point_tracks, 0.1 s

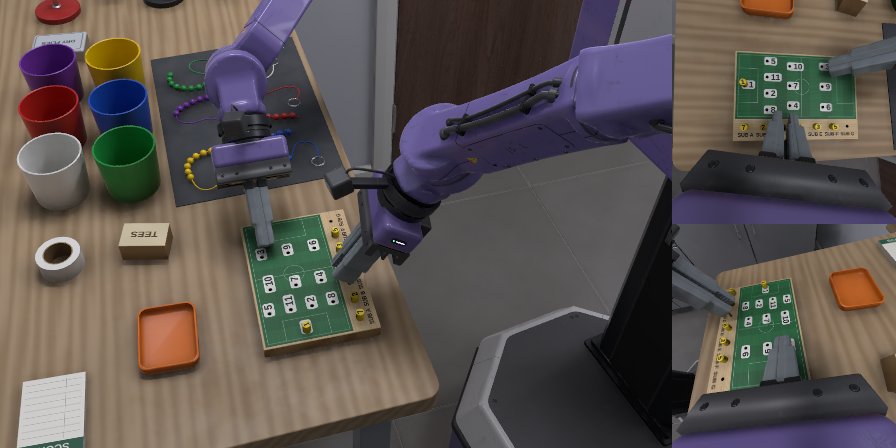R -91 16 997, 19 98 -8, -97 18 -15, 0. L 13 51 943, -48 62 62, -6 -73 68, 9. Camera 773, -2 -68 -73
0: (246.9, 144.4, 1.007)
1: (271.6, 234.6, 0.999)
2: (256.1, 237.3, 0.996)
10: (398.8, 202.1, 0.869)
11: (344.8, 256.4, 0.953)
12: (346.5, 274.8, 0.933)

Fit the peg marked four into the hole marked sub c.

0: (247.3, 150.9, 1.014)
1: (272.3, 240.4, 1.008)
2: (257.0, 243.3, 1.005)
10: (396.4, 205.3, 0.872)
11: (343.2, 260.0, 0.955)
12: (344.7, 276.8, 0.937)
